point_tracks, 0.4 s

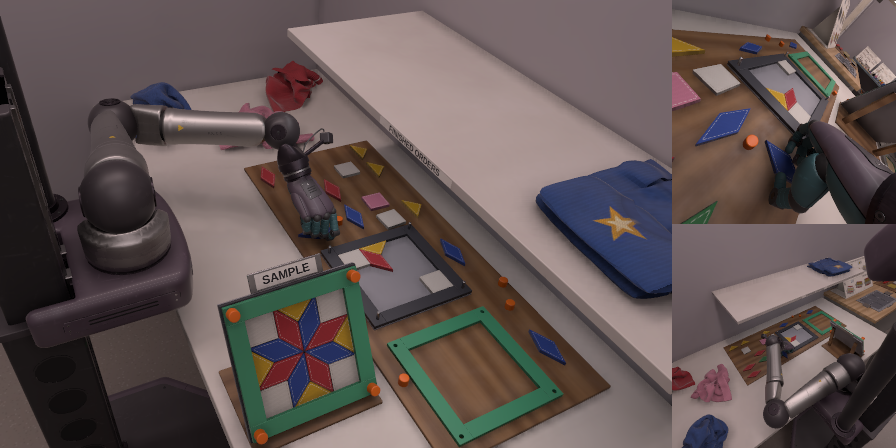R -39 22 1290, -6 77 64, 65 52 -55, 18, tips 17 23 106, 17 68 107, 6 44 74, -10 40 66, -21 39 59. Base. Camera 851, 7 -77 -64
0: (319.5, 188.6, 1.213)
1: (311.5, 228.5, 1.300)
2: (322.6, 237.6, 1.279)
3: (0.017, 0.023, 0.106)
4: (0.017, 0.068, 0.107)
5: (0.006, 0.044, 0.074)
6: (-0.010, 0.040, 0.066)
7: (-0.021, 0.039, 0.059)
base: (0.000, 0.000, 0.000)

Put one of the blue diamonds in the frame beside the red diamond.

0: (321.0, 182.1, 1.200)
1: (315.0, 224.7, 1.283)
2: (321.7, 230.1, 1.271)
3: (0.017, 0.027, 0.105)
4: (0.017, 0.064, 0.106)
5: (0.006, 0.044, 0.069)
6: (-0.010, 0.040, 0.061)
7: (-0.020, 0.039, 0.056)
